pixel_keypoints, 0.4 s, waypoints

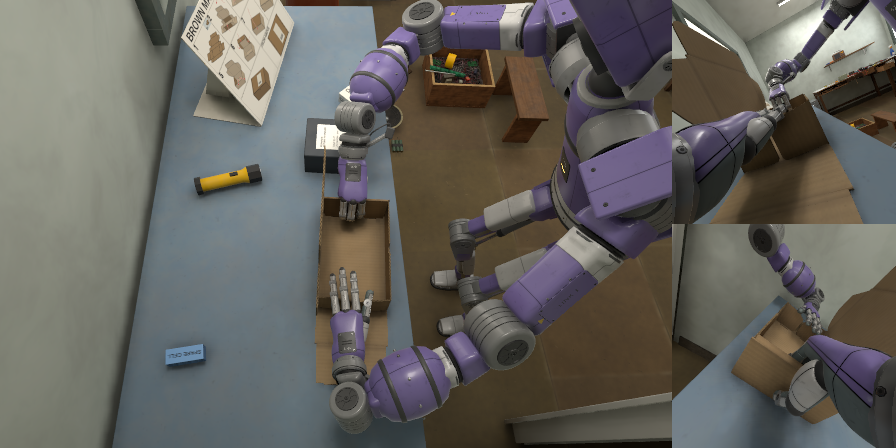R 46 -33 1054, -4 57 82, -3 82 -57, 7, tips 17 36 123, 25 58 125, 4 58 125, -12 60 120. L 41 202 960, 8 -9 99, 15 99 8, 29, tips 56 -104 74, 27 -143 97, 4 -153 102, -17 -144 98. Base. Camera 948, 4 -46 -89

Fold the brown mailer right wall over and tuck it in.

R522432497518473497518483502t501527488i495479490m500489494r500497500 L516664505520655505516617505t500500501i500500500m500500500r499503504 B500500500
